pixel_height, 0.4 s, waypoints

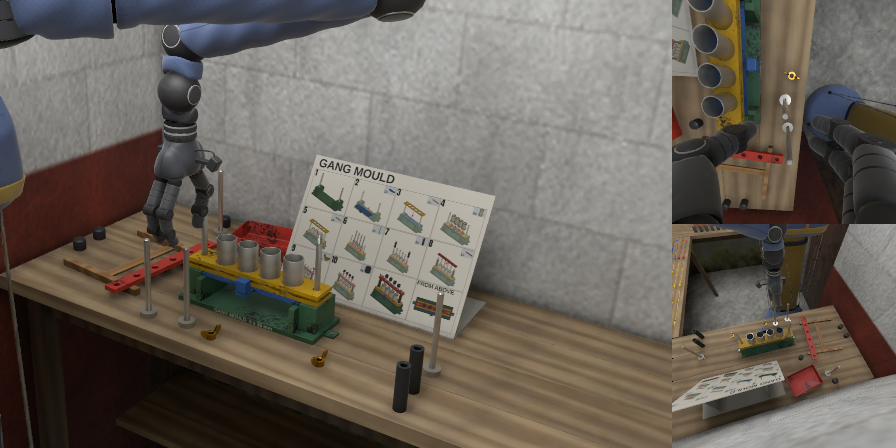R -255 649 1489, 1 100 1, -49 1 -87, 70, tips 0 -47 176, 15 45 178, -15 45 178. Base. Camera 860, 2 39 92, 100 -6 0

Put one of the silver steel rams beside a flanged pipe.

R182232199500500500483t500512500i500488500m500488500 B500500500
